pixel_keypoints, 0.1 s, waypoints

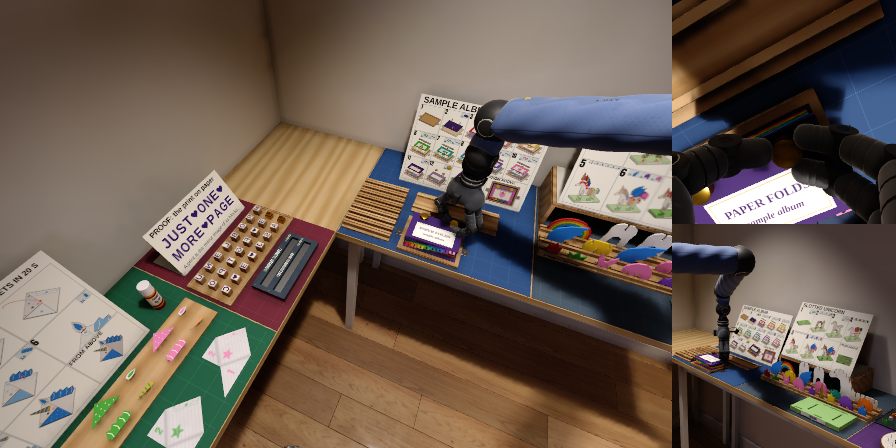R 358 4 994, 0 66 75, 58 61 -54, 15, tips 0 -20 158, 15 17 159, -15 17 159. Base. Camera 1587, 0 -66 -75

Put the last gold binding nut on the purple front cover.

R626460502615497499615505504t500505498i500497498m500497499 B500500500
